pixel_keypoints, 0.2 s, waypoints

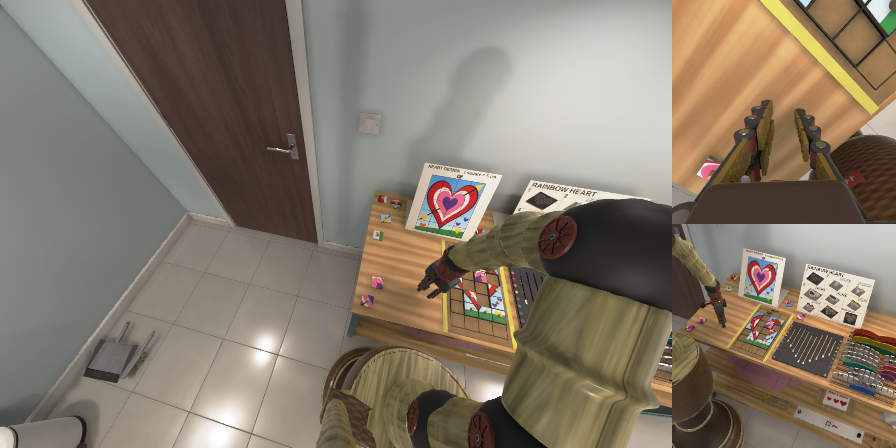R 347 254 852, 1 56 83, 51 71 -49, 27. Base. Camera 905, 0 -56 -83

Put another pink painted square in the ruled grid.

R584574514569584510579598514 B500500500
